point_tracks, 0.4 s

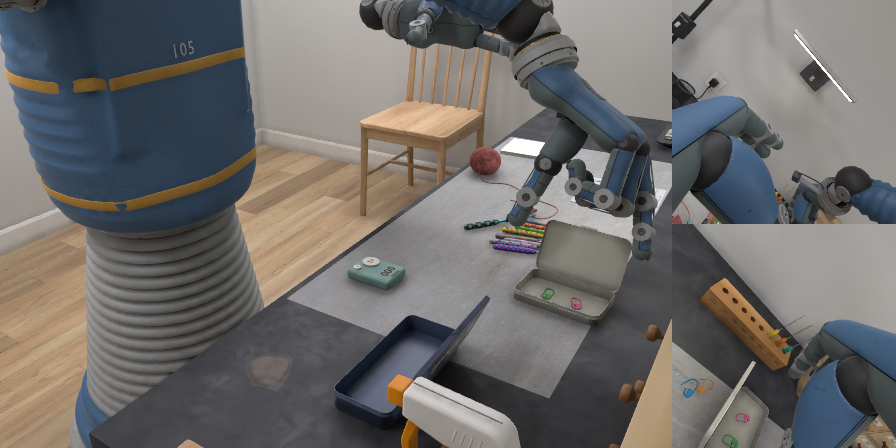R 341 5 896, -19 97 18, 79 26 -56, 103, tips 26 -13 198, 27 162 199, 10 70 120, -18 65 107. L 230 -335 1122, -1 55 -83, -100 5 4, 154, tips 26 17 196, 37 -167 199, 7 -168 200, -22 -169 194. Camera 524, -2 -90 -44
0: (600.0, 141.9, 0.875)
1: (535.3, 215.2, 0.931)
2: (623.0, 238.1, 0.862)
3: (0.026, -0.013, 0.198)
4: (0.027, 0.162, 0.199)
5: (0.010, 0.070, 0.120)
6: (-0.018, 0.065, 0.107)
10: (455.4, 13.2, 1.222)
11: (416.2, 35.3, 1.125)
12: (515.5, 29.2, 1.118)
13: (0.026, 0.017, 0.196)
14: (0.037, -0.167, 0.199)
15: (0.007, -0.168, 0.200)
16: (-0.022, -0.169, 0.194)

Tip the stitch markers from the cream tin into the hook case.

0: (590.6, 191.2, 0.912)
1: (528.7, 258.9, 0.968)
2: (612.4, 284.4, 0.897)
3: (0.027, -0.013, 0.197)
6: (-0.019, 0.065, 0.107)
10: (455.8, 13.5, 1.222)
11: (416.7, 35.6, 1.125)
12: (516.0, 29.6, 1.118)
